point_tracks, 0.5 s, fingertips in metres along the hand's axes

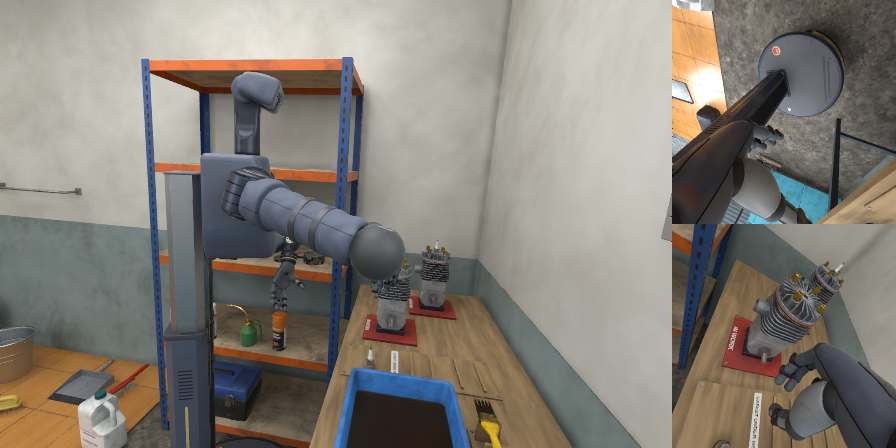R 131 207 990, -5 98 18, 54 -12 84, 23, tips 16 30 123, 24 67 125, 6 67 124, -10 40 65, -21 39 59. L -157 267 1181, 40 56 -72, 63 -74 -22, 96, tips 15 12 123, 21 -106 124, 4 -106 125, -13 -107 122, -28 -104 102. Base. Camera 602, 5 -98 -18
0: (380.9, 252.9, 0.968)
1: (374.9, 293.2, 0.972)
2: (380.9, 289.0, 1.007)
3 thumb: (0.016, 0.030, 0.123)
4 index: (0.024, 0.067, 0.125)
5 middle: (0.006, 0.067, 0.124)
6 ring: (-0.010, 0.040, 0.065)
7 little: (-0.021, 0.039, 0.059)
10: (282.3, 274.3, 1.268)
11: (301.6, 285.6, 1.168)
12: (282.2, 307.6, 1.194)
13 thumb: (0.015, 0.012, 0.123)
14 index: (0.021, -0.106, 0.124)
15 middle: (0.004, -0.106, 0.125)
16 ring: (-0.013, -0.107, 0.122)
17 little: (-0.028, -0.104, 0.102)
base: (0.000, 0.000, 0.000)

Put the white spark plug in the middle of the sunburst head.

0: (372.7, 287.6, 0.928)
1: (368.6, 331.0, 0.923)
2: (370.7, 322.5, 0.974)
3 thumb: (0.015, 0.022, 0.124)
4 index: (0.024, 0.071, 0.125)
5 middle: (0.006, 0.071, 0.125)
6 ring: (-0.010, 0.040, 0.066)
7 little: (-0.021, 0.039, 0.060)
10: (282.3, 274.4, 1.268)
11: (301.6, 285.6, 1.168)
12: (282.2, 307.7, 1.194)
